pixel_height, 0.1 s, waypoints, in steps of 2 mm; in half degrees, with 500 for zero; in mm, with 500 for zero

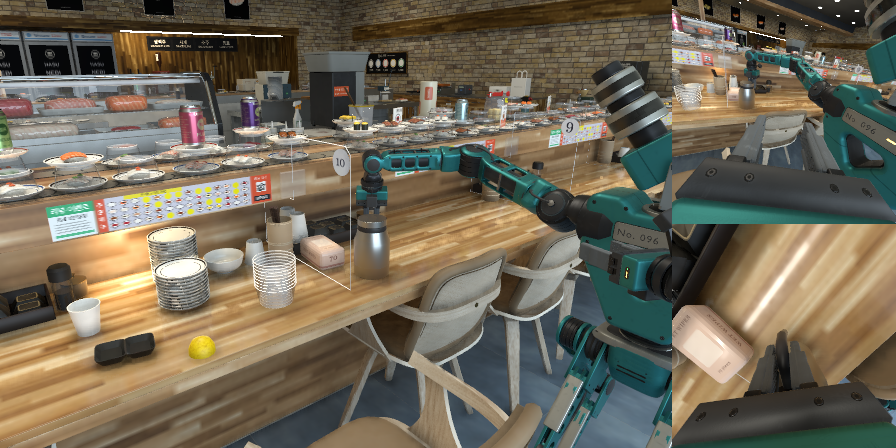R 106 469 1396, 0 99 14, 100 1 -7, 20. L 457 305 746, -19 9 98, 98 2 19, 50. Camera 1325, 0 32 95, 100 1 0

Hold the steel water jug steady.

R382225428499550500480 L555261485500483499500
